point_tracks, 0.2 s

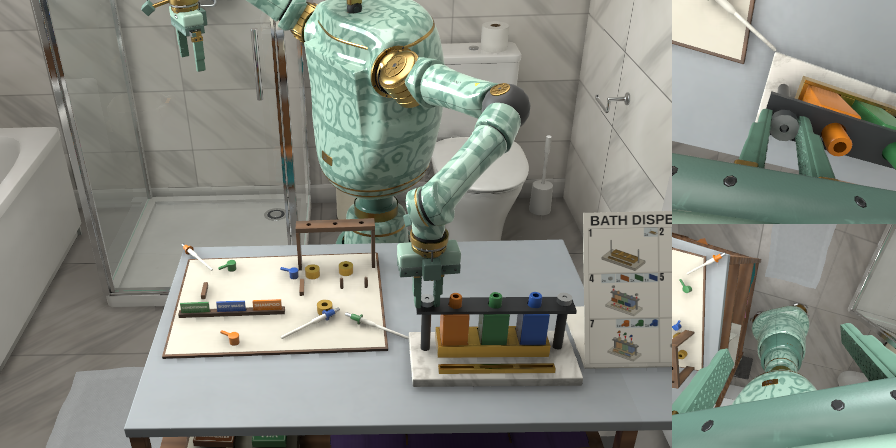R -348 -400 1829, 4 85 53, -47 -45 76, 110. L 174 144 1442, 4 84 54, 100 -7 4, 25. Base. Camera 1032, -3 -85 -53
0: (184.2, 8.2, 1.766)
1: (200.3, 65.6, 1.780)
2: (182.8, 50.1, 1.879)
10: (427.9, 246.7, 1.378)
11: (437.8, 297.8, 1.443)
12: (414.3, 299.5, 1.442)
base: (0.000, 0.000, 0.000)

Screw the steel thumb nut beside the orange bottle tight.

0: (184.0, 8.2, 1.766)
1: (200.1, 65.6, 1.780)
2: (182.7, 50.2, 1.879)
10: (427.8, 246.2, 1.379)
11: (435.6, 297.0, 1.445)
12: (415.6, 299.6, 1.440)
